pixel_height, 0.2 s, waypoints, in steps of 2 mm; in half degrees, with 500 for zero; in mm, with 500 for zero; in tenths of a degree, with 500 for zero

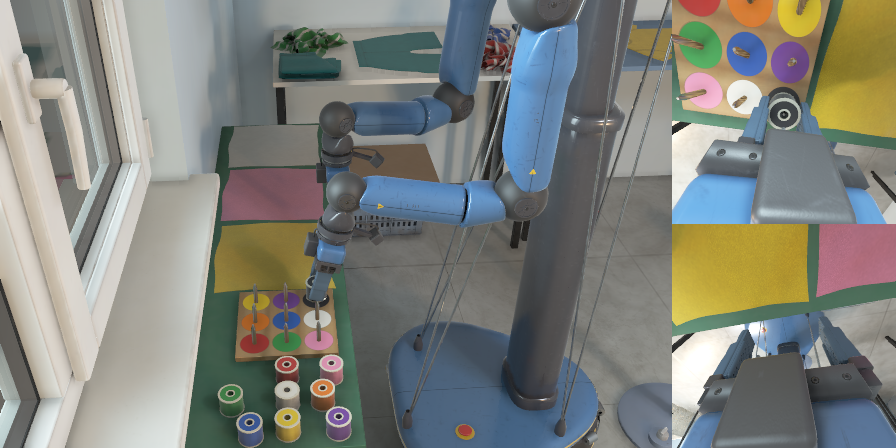R 0 866 1368, 0 100 0, -7 0 100, 94. L -42 887 1114, -26 96 -2, -6 1 100, 41. Base. Camera 1682, 0 55 83, 100 0 0

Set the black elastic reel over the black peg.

R336208408 L316287395500500500497 B500500500
